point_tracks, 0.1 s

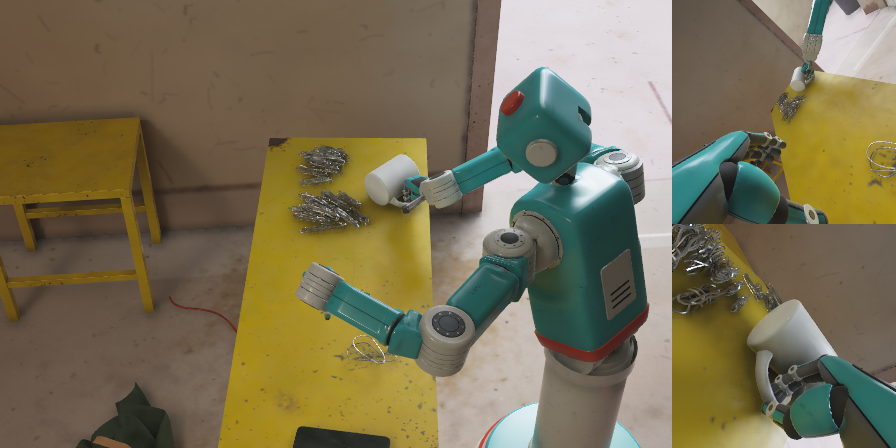R 159 -47 2084, -9 56 82, -40 -77 49, 4, tips 10 21 82, 15 36 83, 4 34 82, -6 27 37, -14 27 34. L -16 124 1652, 2 63 78, 5 77 -63, 60, tips 10 4 82, 14 -66 83, 3 -66 82, -8 -66 80, -18 -65 69. Camera 1857, -2 -76 -65
0: (418.5, 166.5, 1.985)
1: (412.1, 205.4, 2.078)
2: (407.1, 196.8, 2.089)
3: (0.010, 0.021, 0.082)
4: (0.015, 0.036, 0.083)
5: (0.004, 0.034, 0.082)
6: (-0.006, 0.027, 0.037)
7: (-0.014, 0.027, 0.034)
10: (323.4, 253.3, 1.559)
11: (326.6, 316.4, 1.626)
12: (324.5, 277.2, 1.677)
13: (0.010, 0.004, 0.082)
14: (0.014, -0.066, 0.083)
15: (0.003, -0.066, 0.082)
16: (-0.008, -0.066, 0.080)
17: (-0.018, -0.065, 0.069)

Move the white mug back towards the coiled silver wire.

0: (416.9, 168.5, 1.979)
1: (411.1, 207.1, 2.072)
2: (407.6, 199.8, 2.082)
3: (0.011, 0.044, 0.072)
4: (0.013, 0.026, 0.079)
5: (0.003, 0.022, 0.075)
6: (-0.007, 0.028, 0.037)
7: (-0.014, 0.028, 0.034)
10: (323.4, 253.2, 1.559)
11: (326.6, 316.3, 1.626)
12: (324.5, 276.9, 1.677)
13: (0.010, 0.005, 0.082)
17: (-0.018, -0.066, 0.069)
